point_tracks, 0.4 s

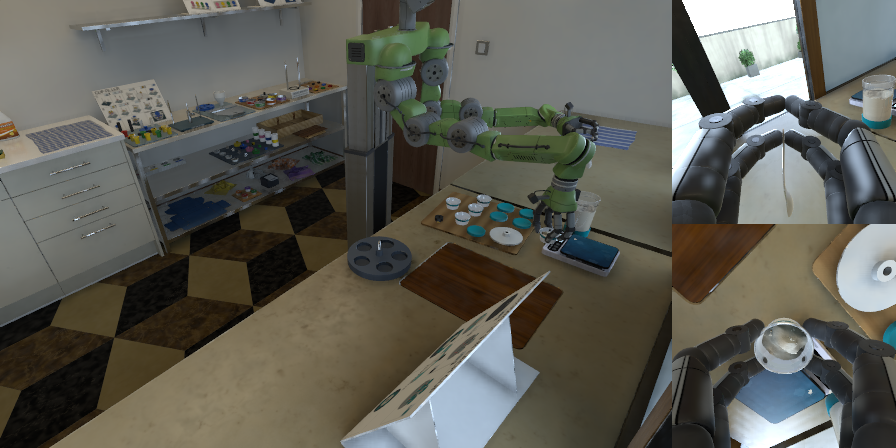R 618 26 1133, 5 84 53, -13 -52 84, 32, tips 19 -24 146, 18 24 146, -18 24 146, -18 -24 146. L 947 -330 1446, 24 51 -82, -92 38 -4, 0, tips 18 7 146, 18 -6 146, -18 -7 146, -18 8 147. Base. Camera 759, -5 -84 -54
0: (559.2, 195.5, 1.069)
1: (553.8, 237.0, 1.111)
2: (543.3, 227.3, 1.155)
3: (0.019, -0.024, 0.146)
4: (0.018, 0.024, 0.146)
5: (-0.018, 0.024, 0.146)
6: (-0.018, -0.024, 0.146)
10: (567.4, 124.0, 1.545)
11: (588.8, 134.8, 1.445)
12: (593.7, 132.8, 1.446)
13: (0.018, 0.007, 0.146)
14: (0.018, -0.006, 0.146)
15: (-0.018, -0.007, 0.146)
16: (-0.018, 0.008, 0.147)
base: (0.000, 0.000, 0.000)

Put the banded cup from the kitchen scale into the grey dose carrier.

0: (559.3, 195.3, 1.069)
1: (552.3, 235.3, 1.118)
2: (544.9, 228.5, 1.149)
3: (0.018, -0.020, 0.144)
4: (0.018, 0.018, 0.144)
5: (-0.018, 0.017, 0.144)
6: (-0.018, -0.017, 0.144)
10: (567.4, 124.0, 1.545)
11: (588.8, 134.8, 1.446)
12: (593.7, 132.8, 1.447)
13: (0.018, 0.006, 0.145)
14: (0.018, -0.003, 0.144)
15: (-0.018, -0.003, 0.144)
16: (-0.018, 0.003, 0.145)
base: (-0.005, 0.011, -0.044)
